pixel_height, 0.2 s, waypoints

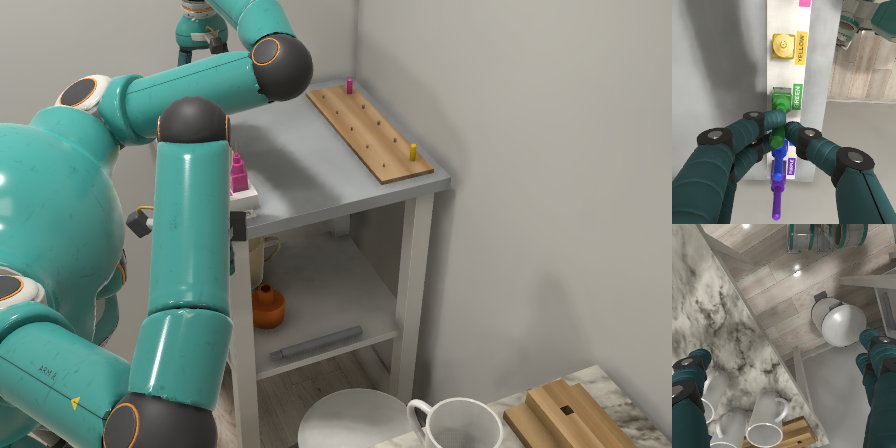R -132 656 705, 0 100 0, 0 0 100, 126, tips 0 -75 146, 12 74 147, -12 74 147. L -217 696 1309, 0 100 0, -91 0 -40, 0, tips 0 8 145, 12 -7 146, -12 -9 147. Base. Camera 847, 1 60 80, 100 -2 0

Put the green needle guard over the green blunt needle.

R211304191 L206092146t500494498i500503499m500506498 B500500500
